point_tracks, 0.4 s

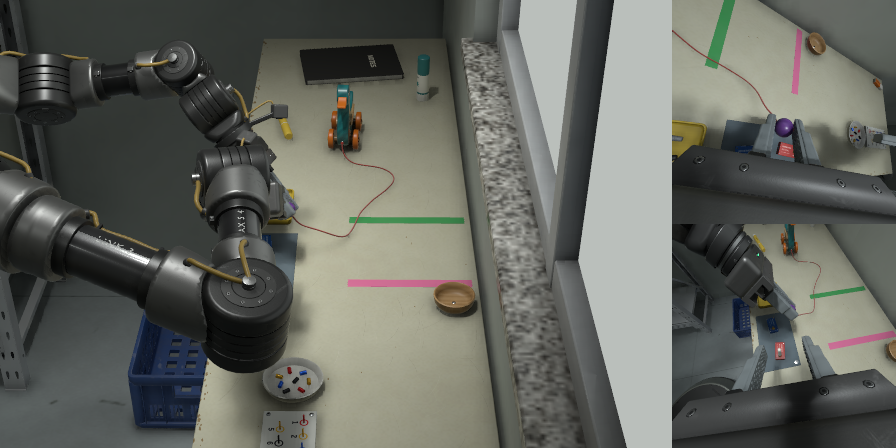R -115 -14 1690, 17 15 98, 98 -11 -15, 50. L -77 -26 1809, 60 79 13, -11 24 -96, 24. Camera 1103, -1 -82 -57
0: (239.3, 200.2, 1.573)
1: (236.7, 215.9, 1.695)
2: (281.6, 210.9, 1.685)
10: (241.7, 147.9, 1.794)
11: (284.9, 210.3, 1.788)
12: (289.1, 204.1, 1.830)

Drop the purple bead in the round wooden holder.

0: (246.8, 207.5, 1.583)
1: (237.2, 220.9, 1.704)
2: (280.2, 205.6, 1.701)
10: (234.6, 144.2, 1.779)
11: (267.7, 210.8, 1.754)
12: (271.2, 211.2, 1.794)
